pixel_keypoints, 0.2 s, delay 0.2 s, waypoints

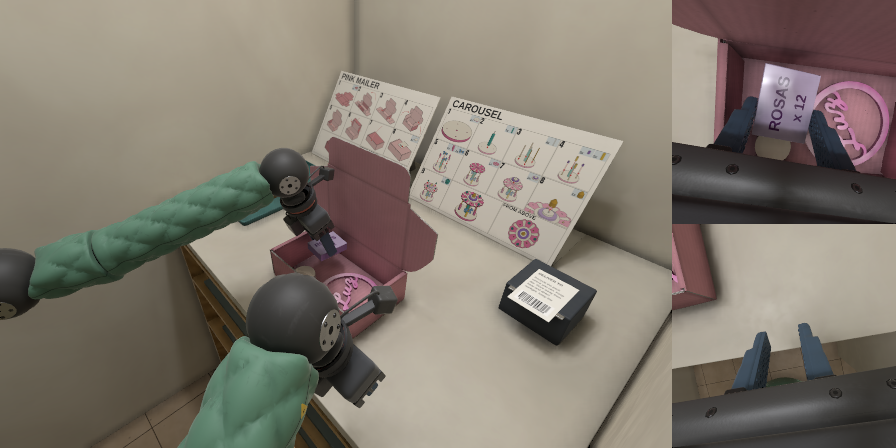R 31 209 511, 34 56 75, 66 43 -62, 30. L -29 41 815, 30 63 71, 58 47 -67, 54. Base. Camera 589, -3 -81 -58

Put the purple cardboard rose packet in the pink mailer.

R489682502508706501533743501 L468503540495564539479540532 B500500500
